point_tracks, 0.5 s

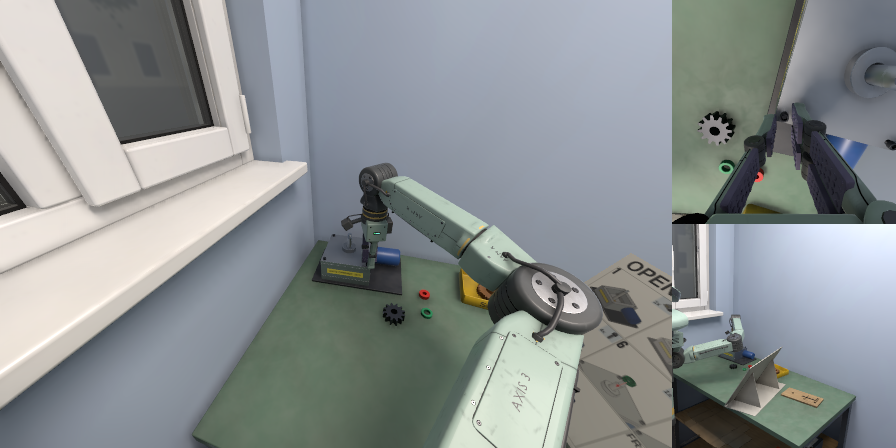R 99 105 672, 0 86 52, -6 -52 85, 16. Base. Camera 537, 0 -86 -51
0: (372.6, 223.7, 0.609)
1: (370.3, 263.2, 0.656)
2: (368.0, 255.0, 0.687)
base: (0.000, 0.000, 0.000)

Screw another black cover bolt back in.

0: (370.9, 222.7, 0.615)
1: (373.6, 259.1, 0.672)
2: (361.3, 256.7, 0.681)
